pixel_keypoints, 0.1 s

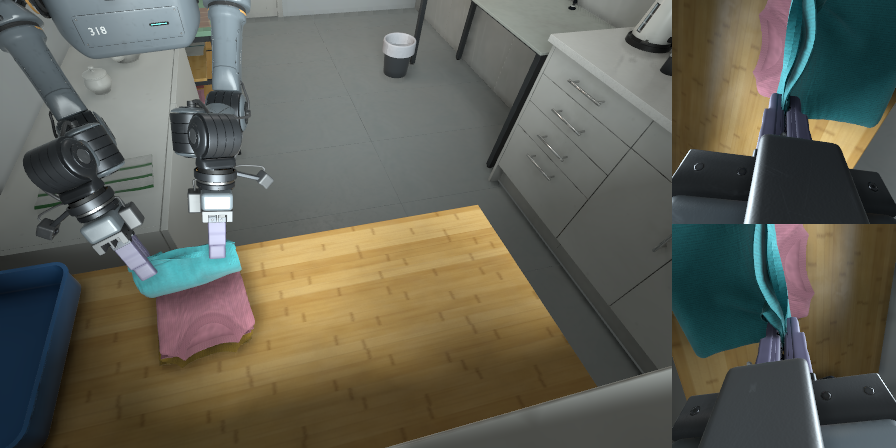R -334 79 640, 35 80 48, 34 37 -86, 8. L -220 48 670, -10 93 36, -33 -37 87, 7. Base. Camera 1600, 3 -63 -77

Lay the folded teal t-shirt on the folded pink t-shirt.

R269503495315577499313587506 L383462495384548498384557506
